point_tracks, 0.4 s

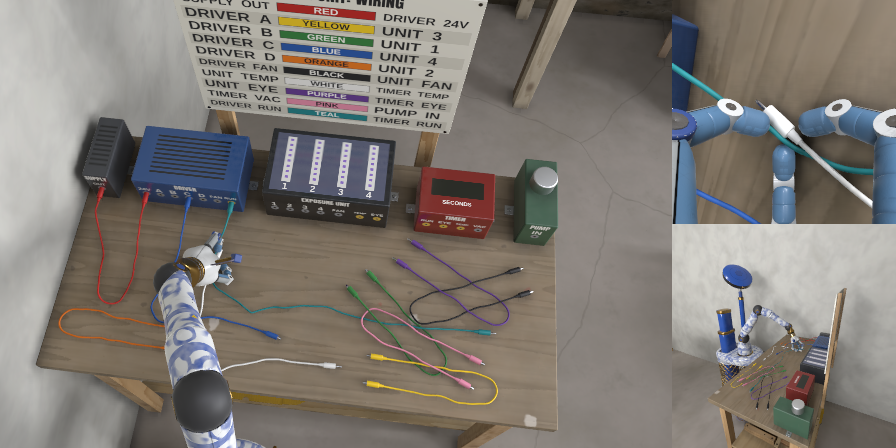R -278 77 1579, 18 -14 97, -26 95 19, 25, tips 0 -21 132, 18 10 132, -18 10 133. Base. Camera 1478, 0 -42 -91
0: (196.5, 266.5, 1.462)
1: (218.1, 246.9, 1.575)
2: (213.6, 265.0, 1.583)
3: (0.000, -0.021, 0.132)
4: (0.018, 0.010, 0.132)
5: (-0.018, 0.010, 0.133)
base: (0.000, 0.000, 0.000)

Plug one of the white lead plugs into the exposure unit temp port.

0: (196.6, 267.1, 1.465)
1: (217.4, 250.2, 1.579)
2: (214.3, 262.7, 1.585)
3: (0.000, -0.015, 0.132)
4: (0.011, 0.007, 0.132)
5: (-0.010, 0.006, 0.133)
